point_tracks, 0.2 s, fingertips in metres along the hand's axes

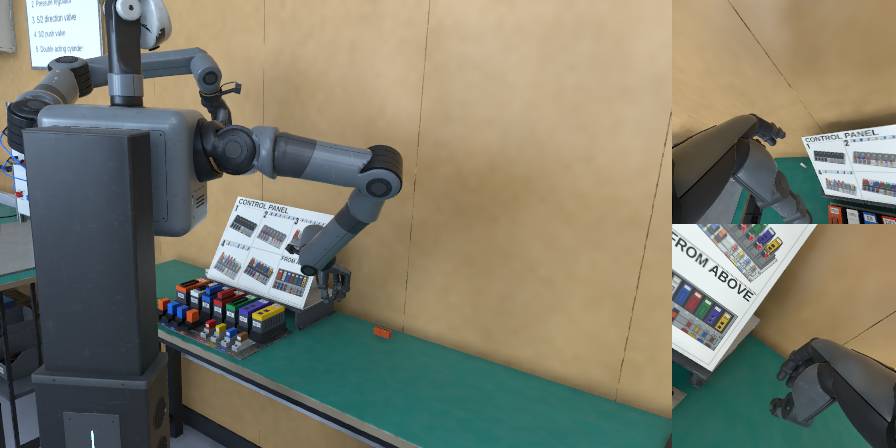R -12 211 1482, -4 97 25, 62 -17 77, 26, tips 17 26 123, 25 68 124, 6 68 124, -13 40 66. L -350 -262 1595, -4 97 24, -4 24 -97, 96, tips 17 13 122, 29 -106 123, 6 -107 125, -18 -107 121. Base. Camera 694, 4 -97 -24
0: (332.3, 257.0, 1.452)
1: (325.7, 299.2, 1.464)
2: (335.6, 294.6, 1.499)
3 thumb: (0.017, 0.026, 0.123)
4 index: (0.025, 0.068, 0.124)
5 middle: (0.006, 0.068, 0.124)
6 ring: (-0.013, 0.040, 0.066)
10: (221.1, 97.9, 1.567)
11: (216.5, 139.5, 1.539)
12: (225.9, 136.6, 1.652)
13 thumb: (0.017, 0.013, 0.122)
14 index: (0.029, -0.106, 0.123)
15 middle: (0.006, -0.107, 0.125)
16 ring: (-0.018, -0.107, 0.121)
base: (0.000, 0.000, 0.000)

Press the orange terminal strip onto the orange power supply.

0: (353.5, 256.5, 1.468)
1: (346.9, 298.4, 1.480)
2: (356.4, 293.6, 1.517)
3 thumb: (0.017, 0.025, 0.124)
4 index: (0.025, 0.069, 0.124)
5 middle: (0.006, 0.069, 0.124)
6 ring: (-0.013, 0.040, 0.067)
10: (221.1, 98.0, 1.567)
11: (216.6, 139.6, 1.539)
12: (225.9, 136.6, 1.652)
